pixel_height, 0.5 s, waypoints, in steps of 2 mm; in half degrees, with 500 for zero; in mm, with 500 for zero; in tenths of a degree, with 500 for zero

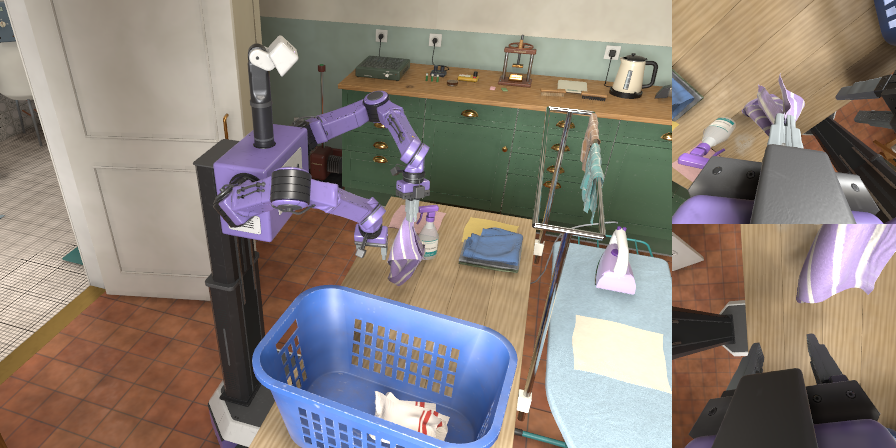R 108 1004 1440, 9 92 38, 98 -1 -20, 63. L 234 927 1527, -1 98 -17, -92 -7 -39, 3. Base. Camera 2032, 0 53 85, 100 1 0

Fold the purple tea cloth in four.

R376244533532523488504 L411194590492486491503 B500500500
